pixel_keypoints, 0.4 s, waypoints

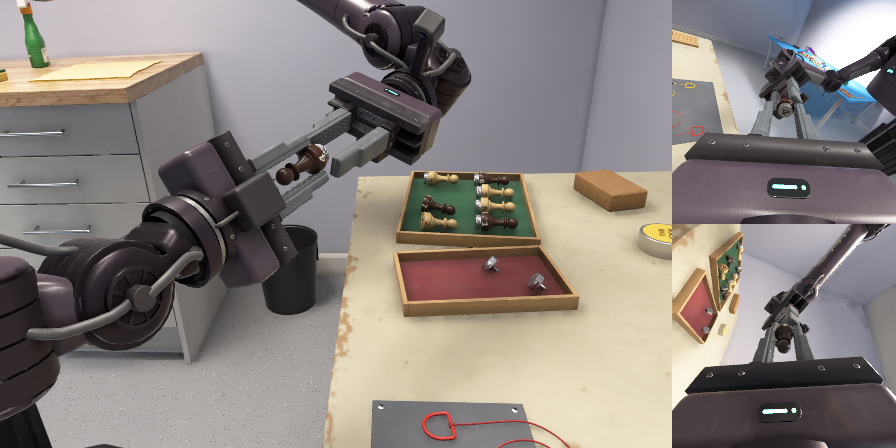R -29 -54 486, 57 -46 68, -46 -86 -20, 26. L -10 -66 502, -61 48 -63, -79 -48 39, 31. Camera 350, -5 -90 -43

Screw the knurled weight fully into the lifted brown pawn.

R369501500474424491461397508 L570313521481362529530399525
